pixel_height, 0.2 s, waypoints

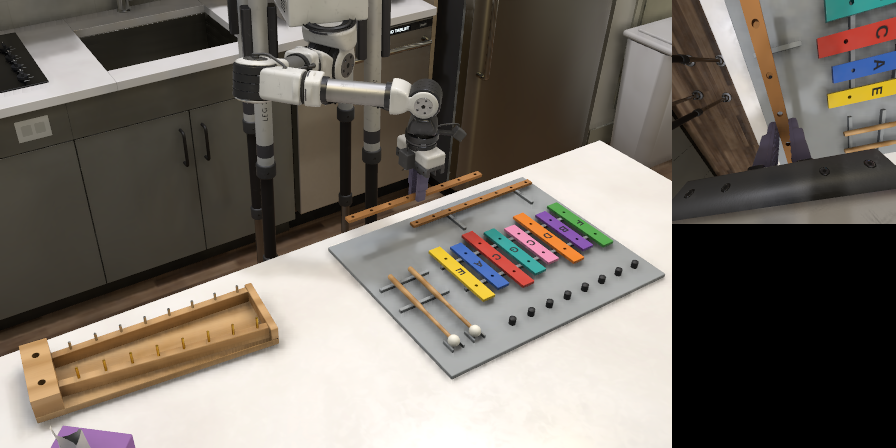R 174 926 1391, -1 100 -1, 51 0 -86, 15. Base. Camera 1041, 0 59 81, 100 0 0

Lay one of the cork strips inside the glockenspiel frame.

R391197115501501500494
